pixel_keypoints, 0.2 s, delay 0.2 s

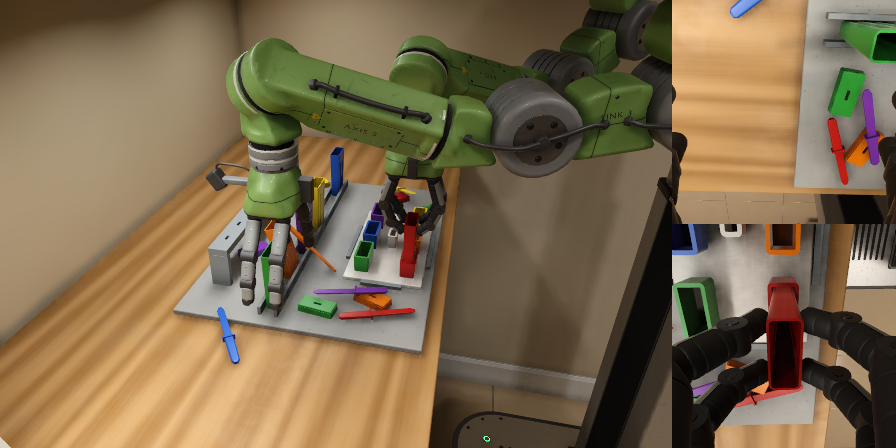R 127 -3 895, 2 87 50, 97 9 -20, 15, tips 18 -15 146, 18 16 146, -18 15 146, -18 -15 146. L -76 56 733, 1 87 49, 24 -48 85, 126, tips 18 74 147, 18 -74 147, -18 -74 147, -18 74 147. Base. Camera 549, 0 -87 -49

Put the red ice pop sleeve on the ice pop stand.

R578398501563495502587499500t500498500i500502500m500502500r500499500 L439441500460520500426606500 B500500500
